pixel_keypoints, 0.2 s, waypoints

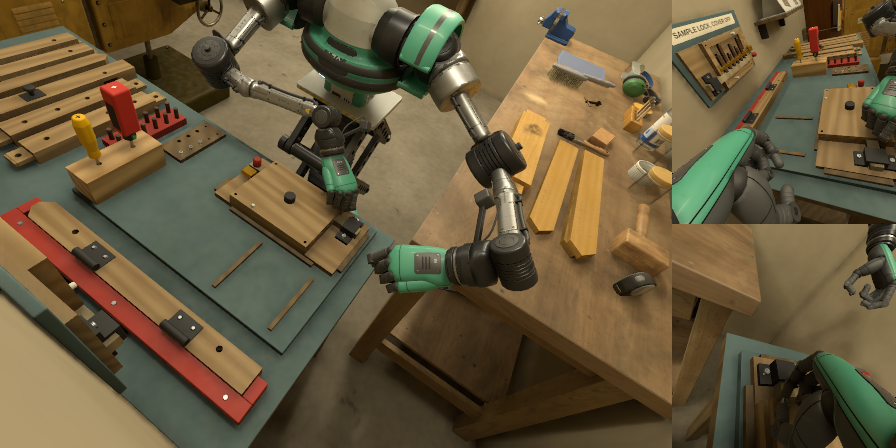R 11 -44 887, -15 68 72, 46 69 -56, 0, tips 17 34 106, 19 56 108, 7 43 69, -10 40 62, -21 40 56. L 101 79 650, -23 28 93, 97 13 21, 12, tips 18 -28 107, 18 -66 108, 7 -44 74, -10 -40 66, -21 -39 59. Base. Camera 1515, 21 -61 -77

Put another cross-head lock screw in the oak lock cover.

R512418503500468505506479500t500501499i500499500m500500501r500500501l500500501 L582542501562563501544561499t500500501i500501501m500500500r500500500l500500499 B500500500
